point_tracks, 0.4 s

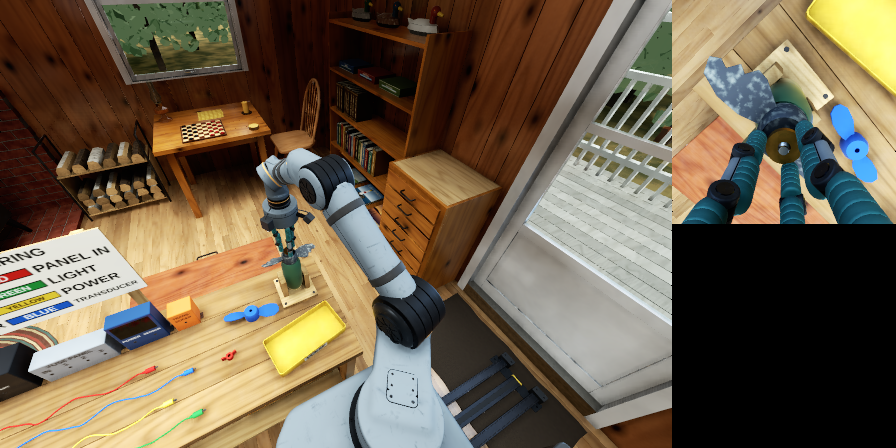R -164 83 900, 0 73 69, 46 61 -64, 31. Camera 927, 0 -73 -69
0: (282.2, 221.5, 0.818)
1: (284.4, 242.4, 0.916)
2: (289.5, 252.4, 0.884)

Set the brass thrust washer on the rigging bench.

0: (276.2, 219.9, 0.788)
1: (279.3, 242.6, 0.883)
2: (283.9, 251.1, 0.856)
